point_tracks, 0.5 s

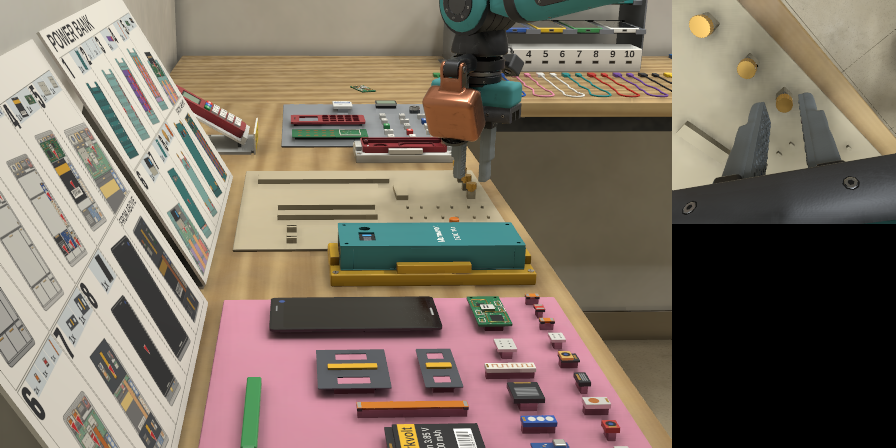R 183 -72 1328, -1 95 31, 88 15 -45, 24. Camera 1208, 1 -95 -31
0: (475.7, 80.3, 1.291)
1: (455.6, 167.2, 1.338)
2: (486.8, 171.4, 1.318)

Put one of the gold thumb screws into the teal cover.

0: (475.7, 89.4, 1.295)
1: (464.0, 176.9, 1.337)
2: (478.3, 178.9, 1.327)
